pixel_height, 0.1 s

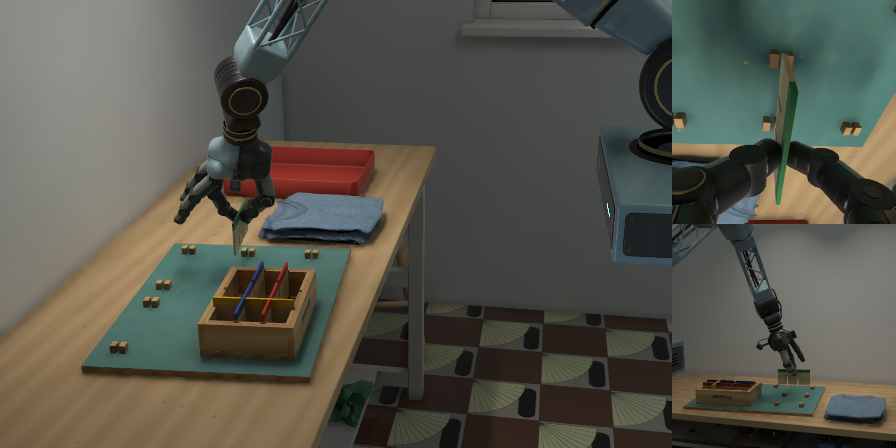R -196 630 1692, -10 93 35, -99 -12 4, 0, tips 0 -13 175, 30 105 171, 0 8 177, -30 105 171. Camera 755, -1 36 93, 100 3 0

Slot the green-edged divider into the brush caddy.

R241198163500477499501t500517492i500493504m500472484r500493504
